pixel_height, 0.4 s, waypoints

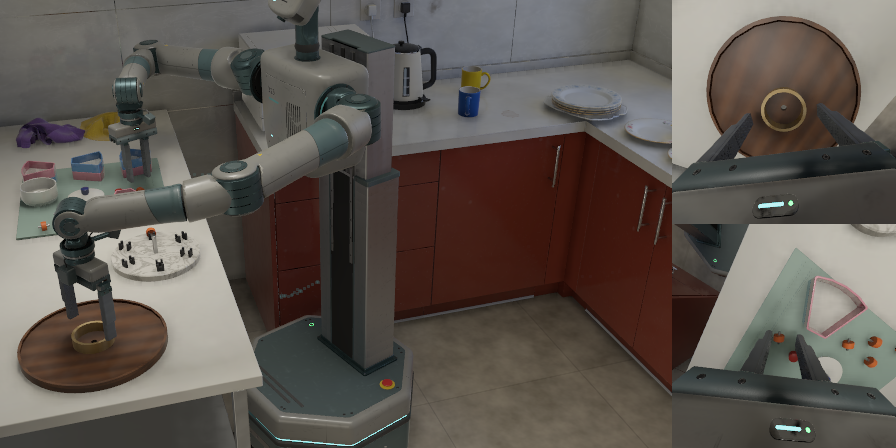R -580 1019 2178, 0 100 -1, -75 0 -67, 44. L -537 1042 1469, 0 100 0, 79 0 -61, 120. Base. Camera 1104, 0 48 88, 100 0 0

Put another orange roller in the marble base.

R138178061501498500500 L090322062500500500500 B500500500
